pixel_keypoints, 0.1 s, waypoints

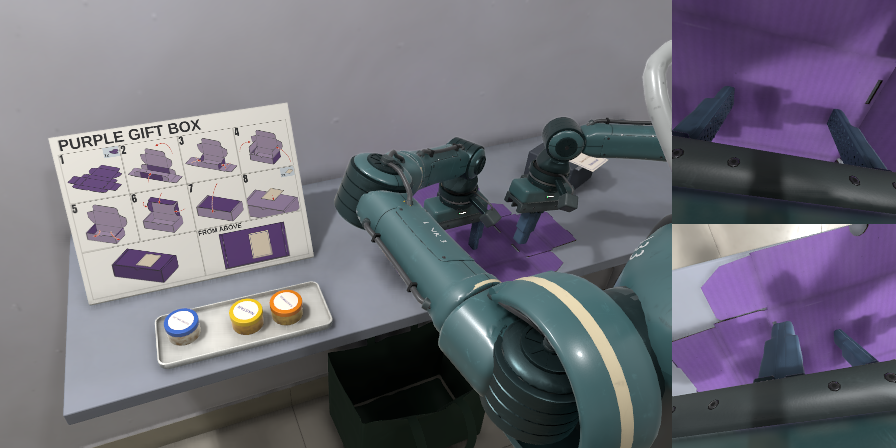R 358 24 1064, -15 81 56, -93 8 -37, 0. L 222 49 1084, 1 78 63, -94 22 -25, 99. Base. Camera 1569, -1 -78 -62

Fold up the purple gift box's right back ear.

R697384587685458585677459586 L614470505579554505635530505 B500500500
